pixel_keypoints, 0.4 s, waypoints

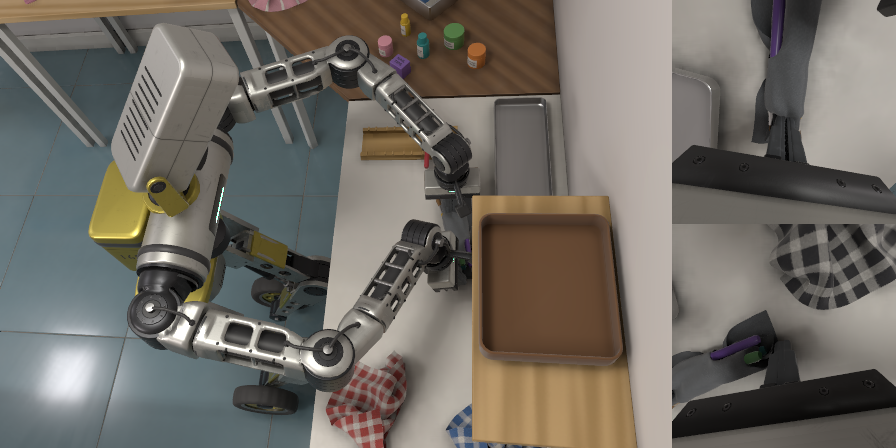R 261 116 1267, 50 43 75, -11 89 -44, 0. L 256 -40 1328, 18 45 88, -98 3 18, 1. Base. Camera 1222, -17 -45 -88

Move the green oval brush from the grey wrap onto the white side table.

R601548501622575501622588501 L614430501606472502623471500 B500500500
